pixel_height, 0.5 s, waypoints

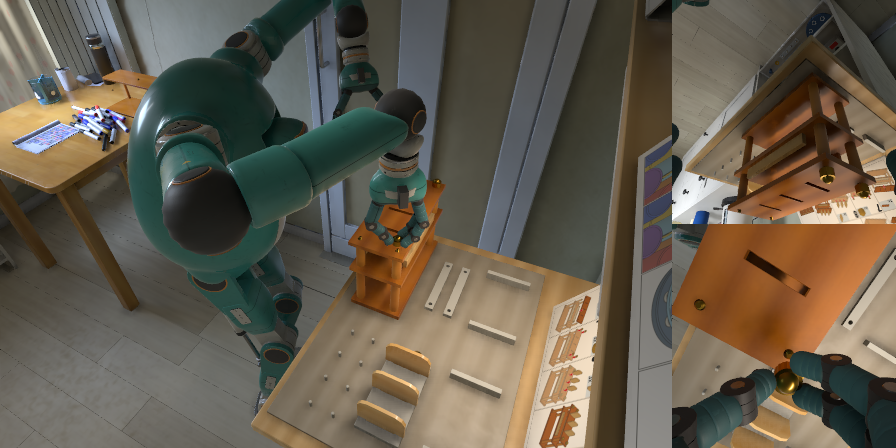R 81 524 558, 2 100 1, 99 -2 10, 9, tips 0 -14 145, 12 12 146, -12 12 146. L 44 503 901, 10 87 -49, 99 -3 16, 126, tips 0 75 145, 12 -74 147, -12 -74 147. Base. Camera 753, -3 66 75, 100 5 0

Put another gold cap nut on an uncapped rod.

R396238217501487500491t500509496i500493497m500492497 L364129250500500500500 B500500500
